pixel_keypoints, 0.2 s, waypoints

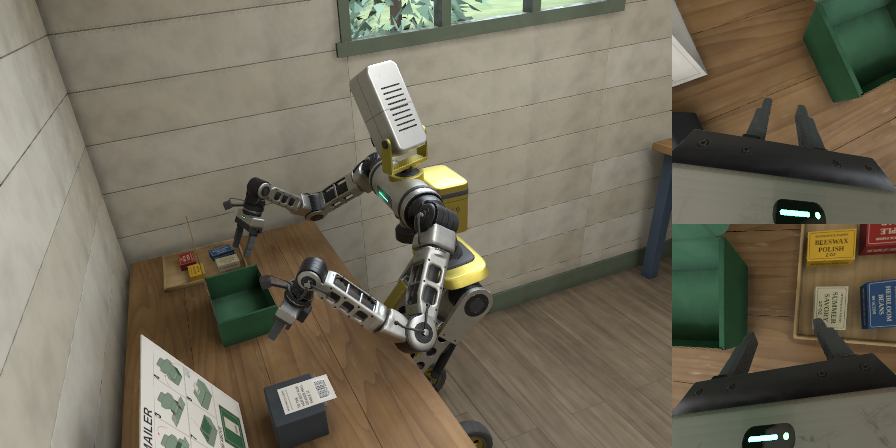R -311 81 1671, -30 94 16, -56 -31 77, 79. L -148 262 1262, -45 71 54, 27 -46 84, 34. Base. Camera 892, -10 -89 -45

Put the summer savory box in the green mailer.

R407482515403540519394522521 L459610500 B500500500
